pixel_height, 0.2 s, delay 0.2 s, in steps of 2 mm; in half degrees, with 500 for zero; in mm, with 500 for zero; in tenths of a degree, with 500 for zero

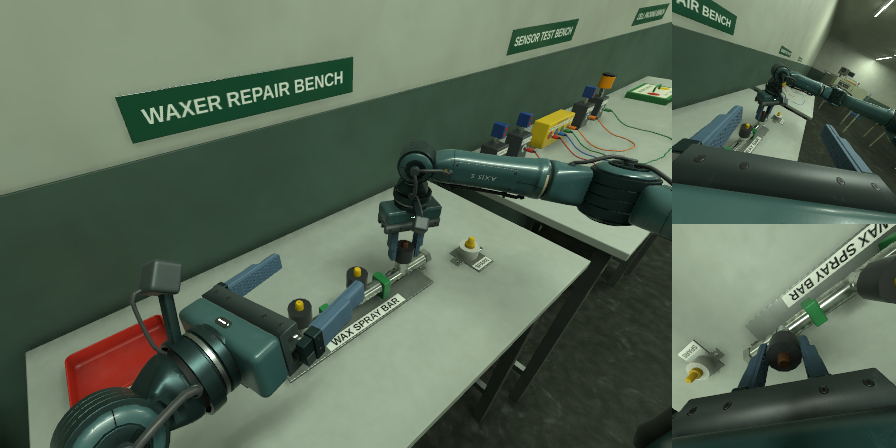R 140 476 540, 0 100 0, -97 0 -23, 41. L -32 272 264, 59 7 80, 80 -20 -57, 110. Base. Camera 1419, 0 60 80, 100 1 0

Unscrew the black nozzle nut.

R403249473500410501490 L308278574 B500500500
